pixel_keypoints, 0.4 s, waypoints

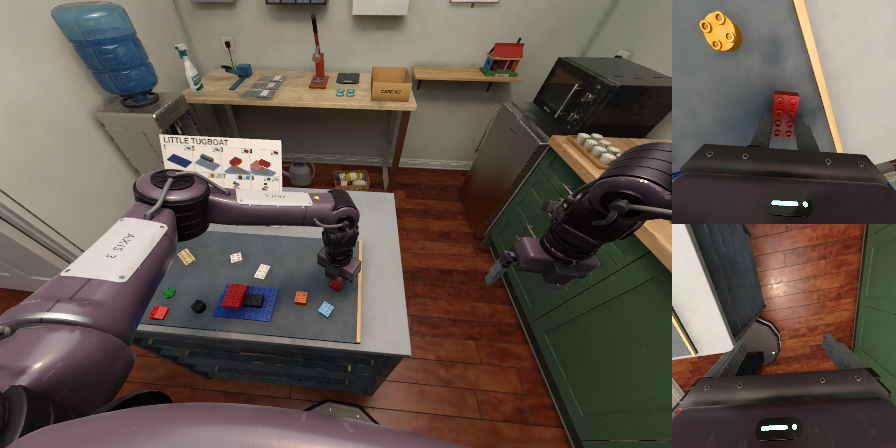R 390 125 509, 0 67 75, 99 12 -11, 110. L 7 166 709, 0 67 75, 84 40 -36, 30. Base. Camera 669, 0 -67 -75

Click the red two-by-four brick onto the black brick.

L495542464498582474493575462 B500500500
